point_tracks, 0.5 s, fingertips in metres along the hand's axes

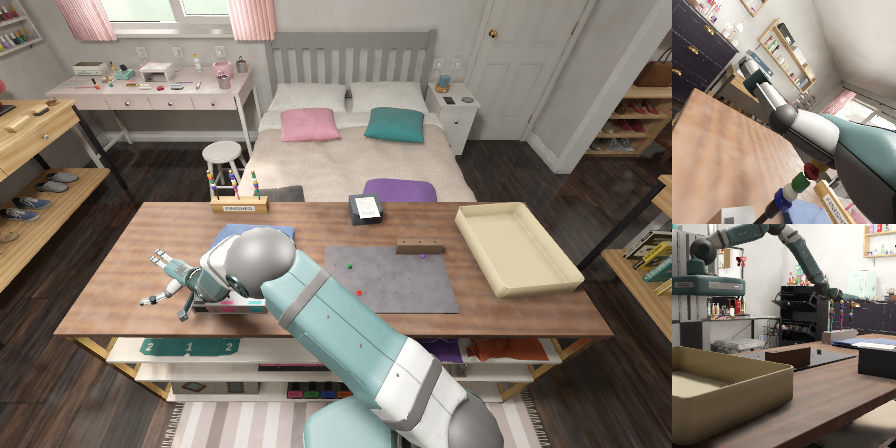R -456 167 863, -38 42 82, -72 -69 2, 90, tips 117 43 38, 27 142 98, 4 153 102. Base. Head -8 47. Camera 1680, 0 -70 -71
0: (176.4, 267.7, 0.765)
1: (192.4, 293.0, 0.862)
2: (165.7, 266.9, 0.865)
3 thumb: (0.117, 0.043, 0.038)
4 index: (0.027, 0.142, 0.098)
5 middle: (0.004, 0.153, 0.102)
base: (0.000, 0.000, 0.000)
head: (-0.140, 0.812)

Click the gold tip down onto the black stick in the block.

0: (178.8, 266.7, 0.769)
1: (194.1, 292.1, 0.866)
2: (168.0, 265.9, 0.869)
3 thumb: (0.118, 0.043, 0.038)
